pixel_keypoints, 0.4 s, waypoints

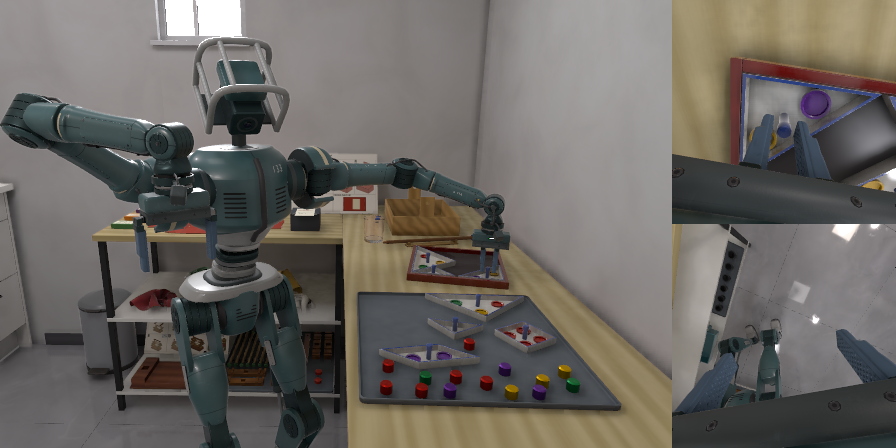R -284 61 874, -1 96 26, -81 15 -57, 110. L 488 141 1549, -1 96 26, -95 -9 29, 24. Base. Camera 583, 1 -96 -26

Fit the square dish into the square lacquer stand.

R339452500 L656498479646551479660553479 B500500500
